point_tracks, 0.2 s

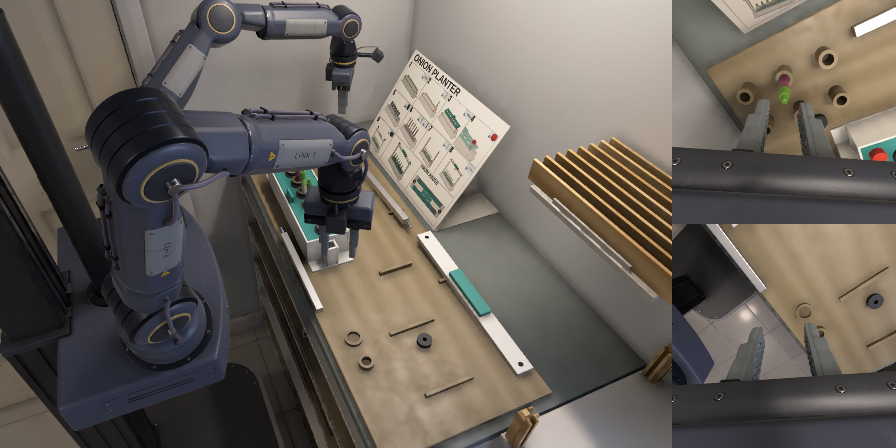R 5 43 886, 0 73 68, 99 11 -11, 38. L 19 -321 1351, 0 73 69, -13 68 -72, 28. Base. Camera 854, 0 -73 -69
0: (338.6, 195.4, 0.804)
1: (321.9, 245.3, 0.889)
2: (354.1, 248.9, 0.883)
10: (342.6, 62.7, 1.269)
11: (341.0, 109.2, 1.334)
12: (343.2, 100.2, 1.369)
base: (0.000, 0.000, 0.000)

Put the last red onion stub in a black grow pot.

10: (342.3, 66.8, 1.276)
11: (340.7, 112.8, 1.341)
12: (342.9, 103.8, 1.376)
